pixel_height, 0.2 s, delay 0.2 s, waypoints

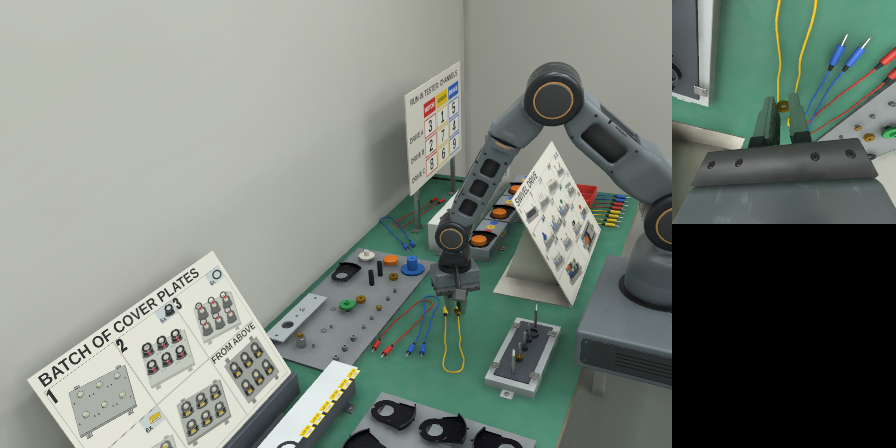R 183 783 1132, 0 100 0, -99 0 -11, 14. Base. Camera 878, -5 44 90, 99 11 0

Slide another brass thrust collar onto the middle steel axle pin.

R495309105500530499493
